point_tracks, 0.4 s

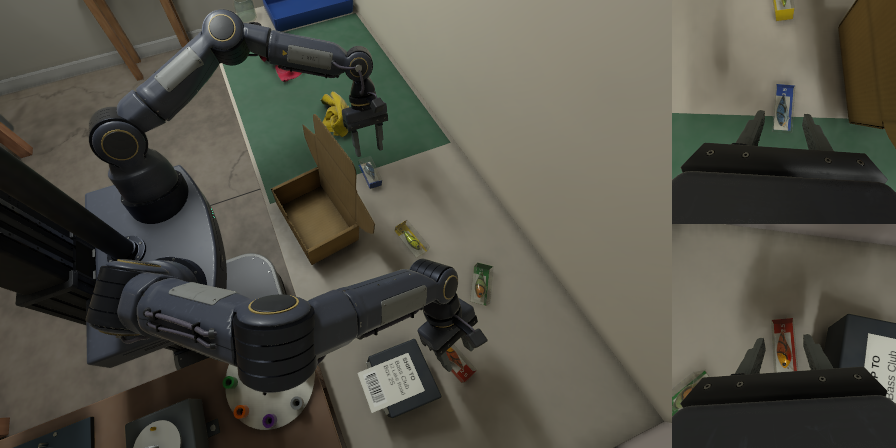R 256 276 700, 38 78 49, -79 55 -26, 55. L 93 -212 931, 17 78 60, -95 30 -11, 54. Base. Camera 820, -4 -47 -88
0: (443.8, 317.0, 0.641)
1: (468.5, 342.2, 0.710)
2: (443.7, 365.2, 0.691)
10: (362.7, 105.2, 0.859)
11: (355.5, 151.2, 0.927)
12: (380.3, 143.9, 0.935)
base: (0.000, 0.000, 0.000)

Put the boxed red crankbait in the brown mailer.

0: (449.3, 331.9, 0.665)
1: (471.7, 355.7, 0.733)
2: (449.5, 376.6, 0.715)
10: (362.7, 105.2, 0.859)
11: (355.5, 151.2, 0.927)
12: (380.4, 144.0, 0.935)
